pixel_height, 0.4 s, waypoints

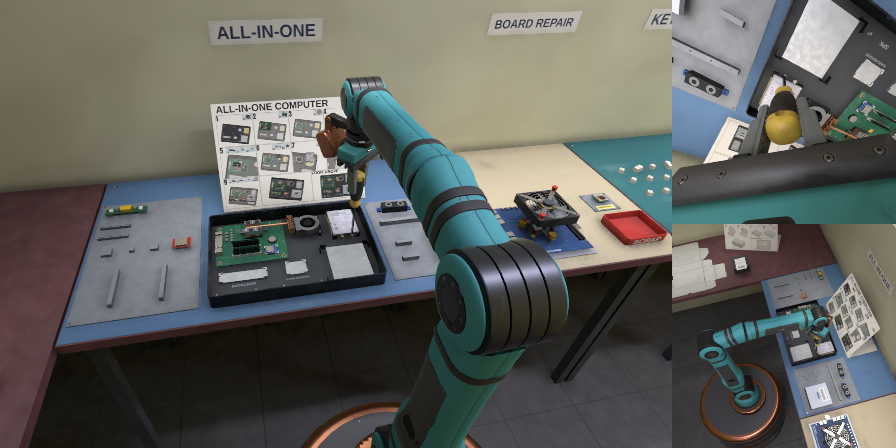R 71 606 855, 0 100 0, -61 0 -79, 31. Camera 786, 2 65 76, 100 -3 0

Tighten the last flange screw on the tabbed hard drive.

R354185177500619500491
